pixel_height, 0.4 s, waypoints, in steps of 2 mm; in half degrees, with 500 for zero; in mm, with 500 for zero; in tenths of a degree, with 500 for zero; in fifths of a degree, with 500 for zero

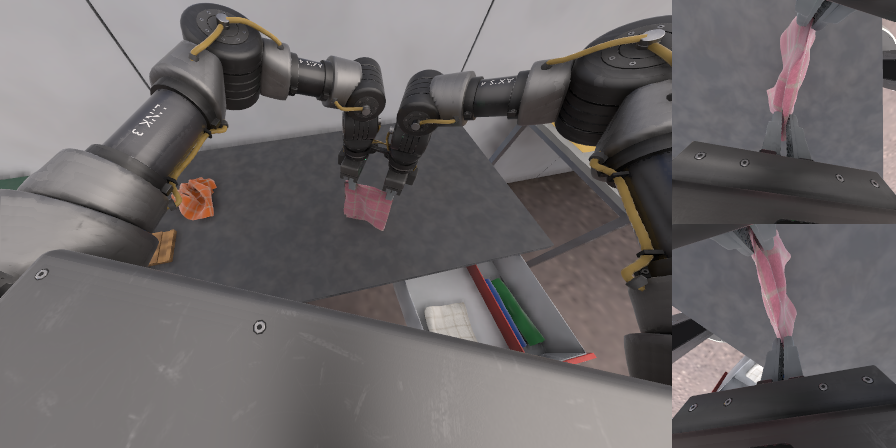R 159 525 401, 0 100 0, 37 0 93, 3. L 53 526 443, 0 100 0, -37 0 -93, 9. Base. Head 12 60. Camera 1522, 0 87 50, 100 0 0

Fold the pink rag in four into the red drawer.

R390194499500500500498 L353183498500500500497 B500500365
